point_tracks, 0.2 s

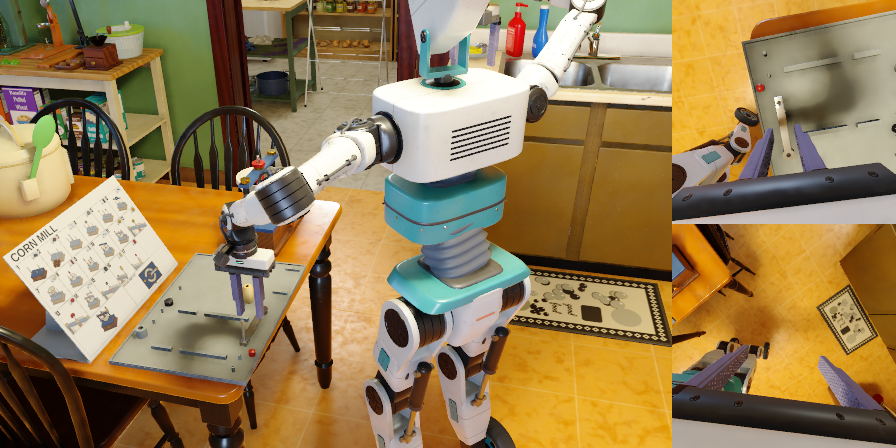R 397 -459 1853, 3 87 49, 86 -27 43, 128. L -202 204 1505, 3 87 50, -96 -11 25, 38. Base. Camera 1732, -3 -87 -49
0: (475.3, 22.1, 1.794)
1: (452.0, 68.8, 1.821)
2: (491.2, 60.5, 1.885)
10: (244.4, 267.3, 1.446)
11: (238.1, 308.1, 1.512)
12: (260.8, 311.6, 1.498)
base: (0.000, 0.000, 0.000)

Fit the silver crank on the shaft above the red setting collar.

0: (475.2, 22.1, 1.795)
1: (452.0, 68.8, 1.821)
2: (491.2, 60.5, 1.885)
10: (244.2, 268.3, 1.445)
11: (237.9, 309.6, 1.510)
12: (260.9, 312.6, 1.497)
